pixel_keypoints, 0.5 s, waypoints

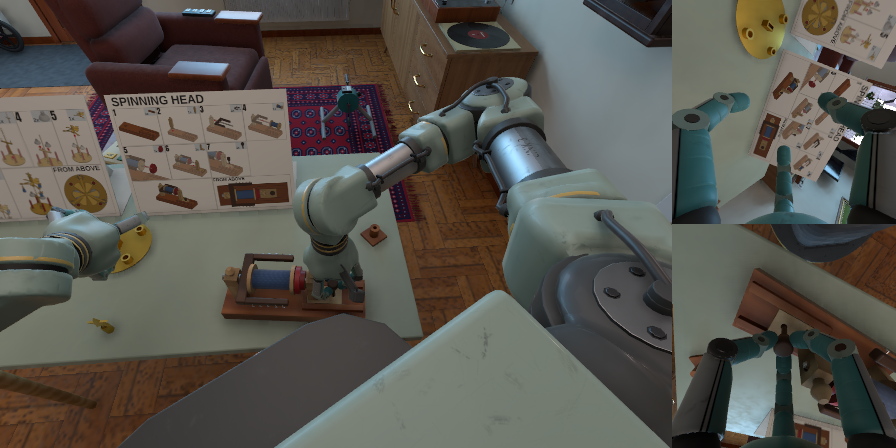R -7 118 633, 2 61 80, -100 -2 4, 16, tips 0 -16 146, 13 8 146, -14 8 146. L -392 12 556, -28 -17 94, -78 -54 -33, 80, tips 0 48 147, 42 -24 146, -42 -24 147. Base. Head -32 52. Camera 1428, 0 -61 -79

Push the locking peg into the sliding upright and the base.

R495545496502588504491588502t500510495i486492492m514491492 L244533501i500500500m500500500 B500500500
